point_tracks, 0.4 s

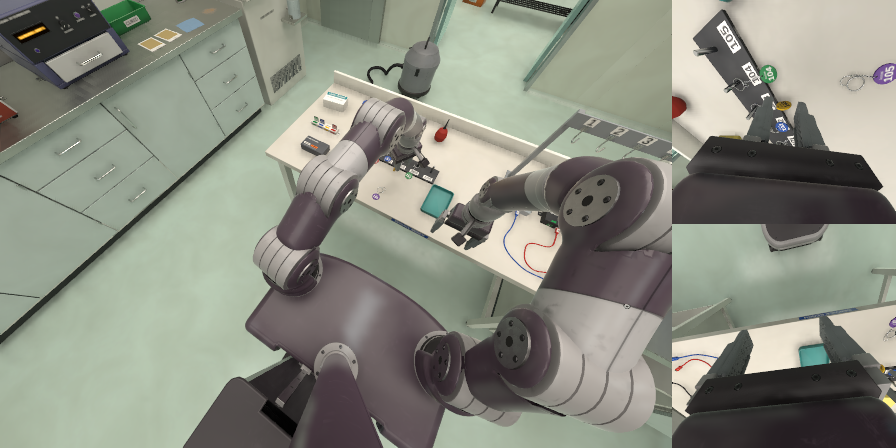R 345 36 669, 0 44 90, -85 -48 23, 94. L 257 -232 875, 14 26 95, -92 39 3, 32. Camera 766, 0 -44 -90
0: (472.6, 216.4, 0.561)
1: (469.1, 244.5, 0.656)
2: (432.2, 225.9, 0.682)
10: (405.8, 145.5, 0.761)
11: (394.7, 166.4, 0.876)
12: (407.0, 161.1, 0.875)

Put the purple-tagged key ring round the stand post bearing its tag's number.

0: (472.5, 216.4, 0.561)
1: (469.1, 244.5, 0.656)
2: (432.2, 225.9, 0.682)
10: (391.9, 150.0, 0.755)
11: (382.8, 176.4, 0.857)
12: (388.9, 166.7, 0.873)
